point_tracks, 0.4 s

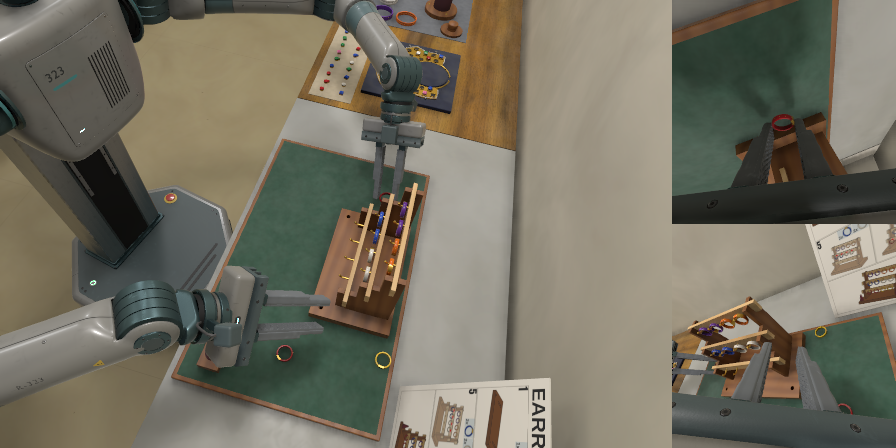R -30 144 675, 76 12 64, -24 96 10, 35. L 113 -67 965, -8 93 37, 93 20 -31, 30. Base. Camera 828, 7 -53 -84
0: (249.0, 314.4, 0.598)
1: (320.0, 297.0, 0.672)
2: (311.7, 329.4, 0.678)
10: (391.4, 140.8, 0.921)
11: (395.4, 195.4, 0.958)
12: (374.2, 191.4, 0.973)
base: (0.000, 0.000, 0.000)

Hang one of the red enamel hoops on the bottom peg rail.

0: (249.0, 314.5, 0.598)
1: (320.0, 297.2, 0.672)
2: (311.7, 329.6, 0.678)
10: (343.0, 138.7, 0.905)
11: (359.0, 192.3, 0.928)
12: (353.2, 192.2, 0.945)
